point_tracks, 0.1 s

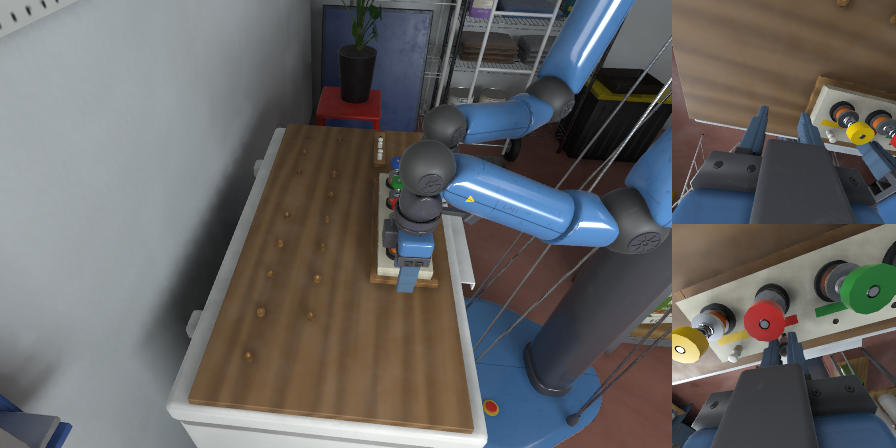R 186 -11 851, -3 72 69, 21 -67 71, 13. L 118 86 686, -2 72 69, 5 -69 72, 44. Base. Camera 654, 2 -73 -69
0: (431.7, 173.0, 0.768)
1: (420.5, 223.2, 0.839)
2: (421.4, 213.2, 0.862)
10: (413.9, 222.4, 0.604)
11: (401.6, 258.6, 0.709)
12: (404.4, 287.1, 0.663)
base: (0.000, 0.000, 0.000)

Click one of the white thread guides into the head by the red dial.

0: (431.3, 174.3, 0.770)
1: (420.3, 222.3, 0.846)
2: (420.9, 216.2, 0.860)
10: (414.0, 222.4, 0.604)
11: (401.6, 258.6, 0.709)
12: (404.4, 287.1, 0.663)
